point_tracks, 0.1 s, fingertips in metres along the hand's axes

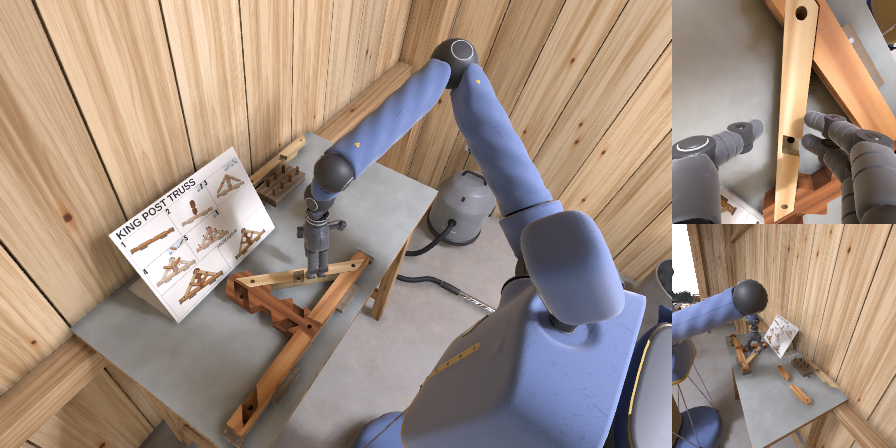R -70 110 1175, -12 67 73, 25 73 -63, 46, tips 0 -35 176, 15 33 178, -15 33 178. Base. Camera 1024, 10 -66 -74
0: (314.0, 233.8, 1.087)
1: (308.5, 252.1, 1.195)
2: (313.3, 269.9, 1.154)
3 thumb: (0.000, -0.035, 0.176)
4 index: (0.015, 0.033, 0.178)
5 middle: (-0.015, 0.033, 0.178)
base: (0.000, 0.000, 0.000)

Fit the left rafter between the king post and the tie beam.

0: (313.6, 215.6, 1.101)
1: (307.0, 231.0, 1.220)
2: (314.2, 257.0, 1.157)
3 thumb: (0.000, -0.056, 0.176)
4 index: (0.015, 0.054, 0.178)
5 middle: (-0.015, 0.054, 0.178)
